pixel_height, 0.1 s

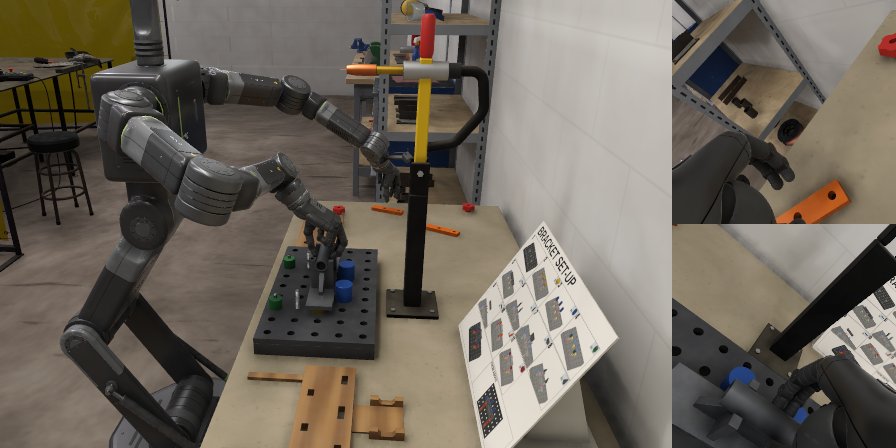R -25 577 1205, 0 100 -1, 100 0 -9, 28, tips 15 24 124, 24 67 125, 6 67 125, -10 43 56, -22 42 51. L 182 652 1798, 0 100 1, -46 1 -89, 36, tips 15 -21 124, 24 -72 126, 6 -72 125, -10 -40 66, -21 -39 60. Base. Camera 670, 0 39 92, 100 0 0

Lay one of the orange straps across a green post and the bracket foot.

R324250096500500500514t500494500i500508500m500508500r500498506l501498505 L389197010500500500499t500500501i500500500m500500500r500500500l500500500
